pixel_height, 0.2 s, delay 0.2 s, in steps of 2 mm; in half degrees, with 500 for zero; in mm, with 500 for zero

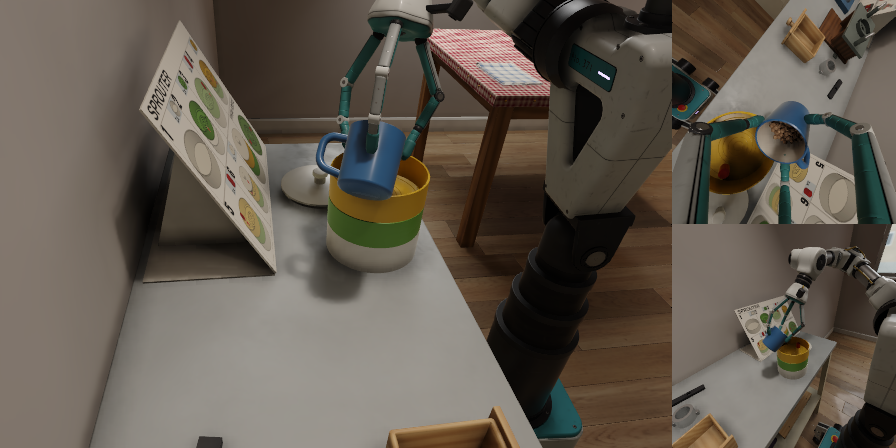R 69 274 561, -13 87 -47, -95 -24 -18, 70, tips 0 -40 199, 36 20 200, -37 23 199. Camera 1336, 4 58 81, 100 -6 0

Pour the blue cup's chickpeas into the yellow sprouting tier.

R378151524465500510485t500523495i471483492m531480492
